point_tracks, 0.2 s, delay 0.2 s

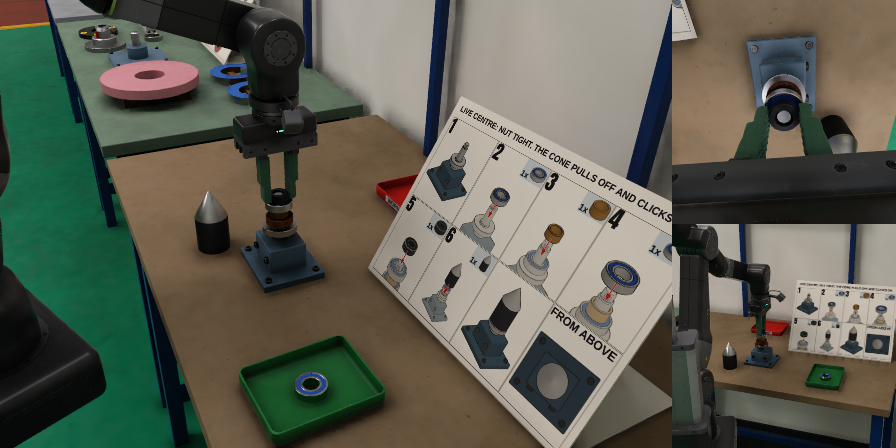R -87 -49 977, 0 86 51, -90 22 -38, 28. Base. Camera 595, 0 -86 -51
0: (273.8, 114.7, 0.915)
1: (292.2, 187.0, 0.986)
2: (262.2, 193.4, 0.968)
base: (0.000, 0.000, 0.000)

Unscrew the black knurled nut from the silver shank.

0: (274.0, 114.4, 0.915)
1: (279.2, 186.8, 0.985)
2: (275.5, 192.9, 0.968)
base: (0.000, 0.000, -0.001)
